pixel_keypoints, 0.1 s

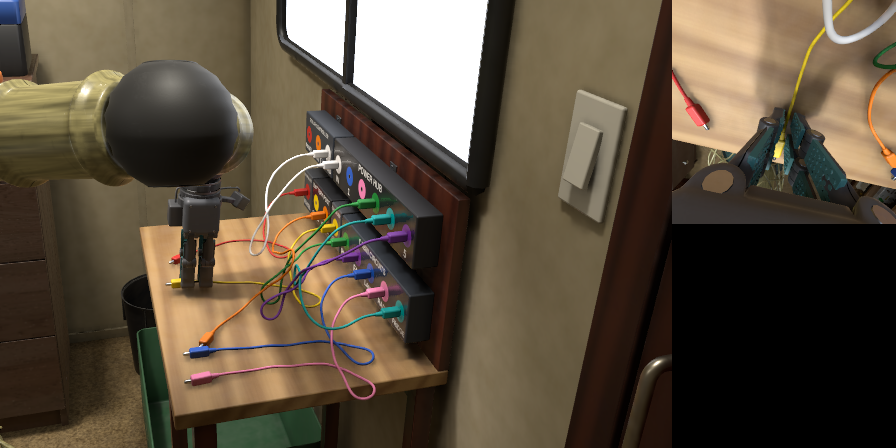R -233 84 1205, -12 92 38, 29 40 -87, 12. Camera 1366, 4 -91 -41

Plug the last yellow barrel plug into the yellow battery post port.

R363443493359539490359547498
